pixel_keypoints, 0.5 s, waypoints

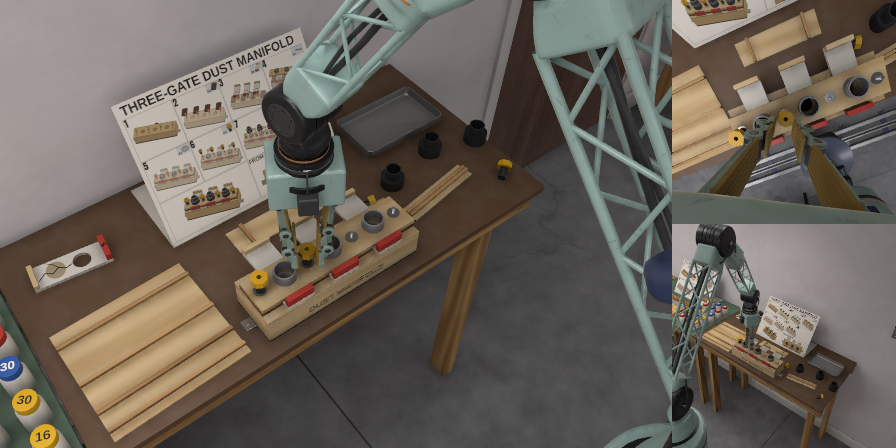R -51 50 1236, -1 64 77, 99 -9 9, 33. Camera 1117, 1 -64 -77

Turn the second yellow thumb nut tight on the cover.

R467452518456521517482518516
